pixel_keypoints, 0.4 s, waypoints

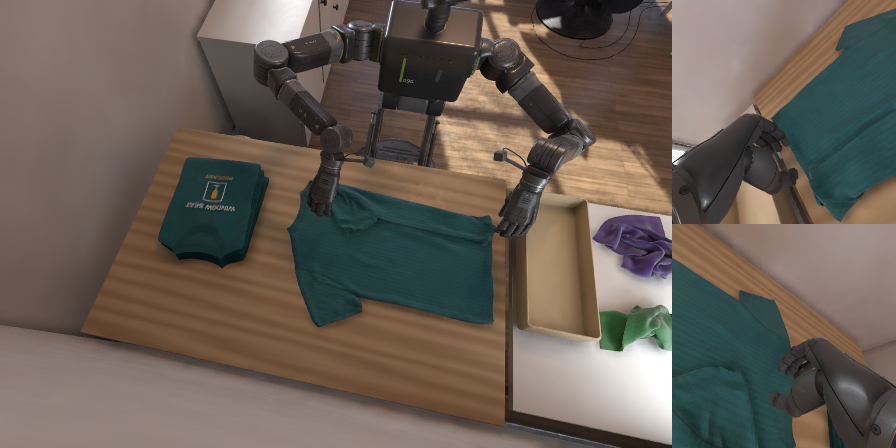R -20 -56 1061, 1 40 92, -37 85 -37, 33, tips 15 23 125, 21 70 125, 4 71 125, -12 71 122, -27 73 109. L 468 -7 978, 2 38 93, 34 -88 35, 36, tips 15 -22 124, 21 -72 126, 4 -72 125, -12 -73 122, -27 -75 109. Base. Camera 1070, -1 -40 -92

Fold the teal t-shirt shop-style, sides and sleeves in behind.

R504466539510485531499497539t500500500i500500501m500500500r499500501l500500500 L682468500664480501661510498t500500500r500500500l500500500 B500500500
